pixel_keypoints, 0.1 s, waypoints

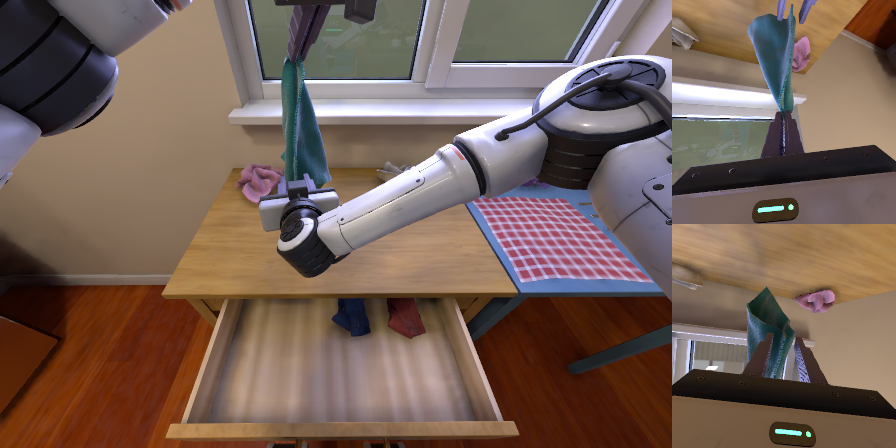R -91 -95 522, -21 -48 85, -98 15 -15, 40. L -66 -295 395, -38 -1 92, -87 35 -35, 4. Base. Head 0 45. Camera 1290, 0 -71 -71

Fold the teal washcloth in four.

R463467496469434497448437501 L482144496455240501465239496 B500500500 E500501
